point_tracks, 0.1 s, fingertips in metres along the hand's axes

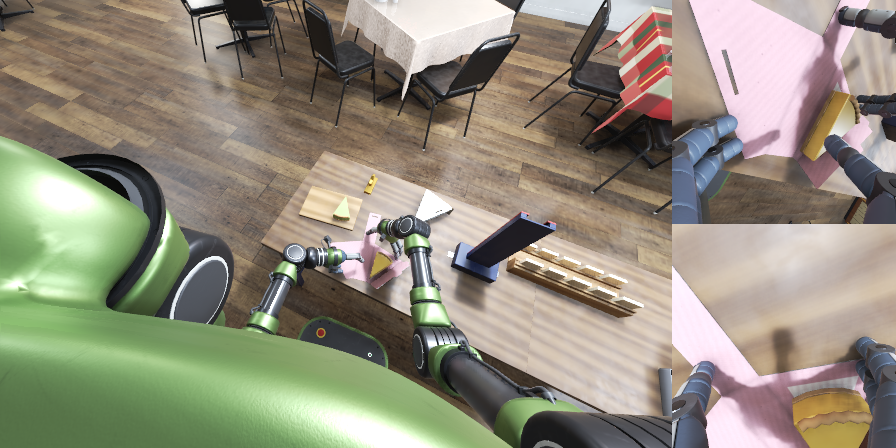R 188 79 978, 0 47 88, 75 59 -31, 126, tips 0 -75 146, 12 74 146, -12 75 146. L 52 149 907, 56 30 77, 81 -39 -44, 79, tips 0 47 145, 12 -51 147, -12 -46 147. Base. Camera 1655, 0 -47 -88
0: (388.0, 229.5, 0.871)
1: (367.7, 231.8, 1.000)
2: (397.3, 254.4, 0.955)
3 thumb: (0.000, -0.075, 0.146)
4 index: (0.012, 0.074, 0.146)
5 middle: (-0.012, 0.075, 0.146)
10: (330.3, 256.8, 0.814)
11: (360.4, 258.9, 0.885)
12: (338.0, 267.3, 0.928)
13 thumb: (0.000, 0.047, 0.145)
14 index: (0.012, -0.051, 0.147)
15 middle: (-0.012, -0.046, 0.147)
base: (0.000, 0.000, 0.000)

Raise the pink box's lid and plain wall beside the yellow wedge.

0: (387.7, 230.6, 0.876)
1: (367.6, 232.9, 1.005)
2: (397.0, 255.4, 0.959)
4 index: (0.012, 0.073, 0.146)
5 middle: (-0.012, 0.071, 0.148)
10: (330.6, 255.2, 0.809)
11: (360.7, 257.5, 0.879)
12: (339.0, 265.7, 0.922)
14 index: (0.012, -0.043, 0.147)
